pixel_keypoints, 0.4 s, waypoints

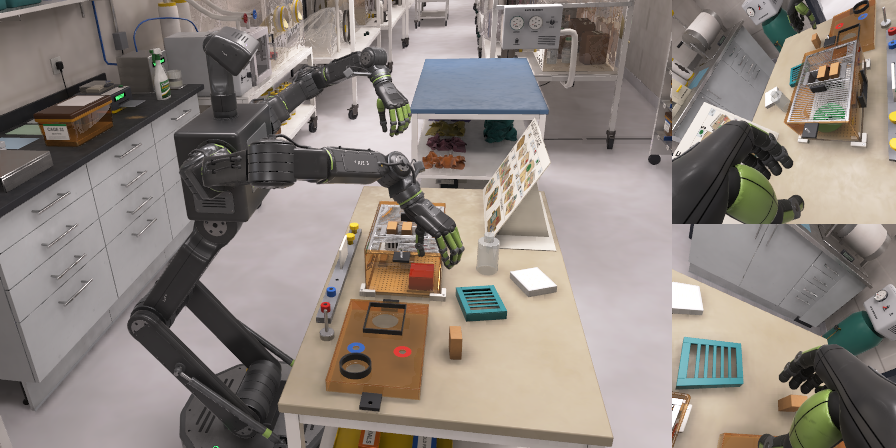R 228 70 1368, 5 89 45, 85 20 -49, 61, tips 15 9 124, 21 85 125, 4 85 125, -13 86 121, -27 88 110. L 161 -284 1833, 5 90 44, -48 -36 80, 31, tips 15 -24 125, 21 -70 126, 4 -70 125, -12 -70 122, -28 -73 109. Base. Camera 1665, -5 -90 -44

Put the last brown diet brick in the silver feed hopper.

R613509459600569473622597446t500500500i500500500m500500500r500500500l500500500 L551300500546355502558363499t500500500i500501500m500499500l500500500 B500500500
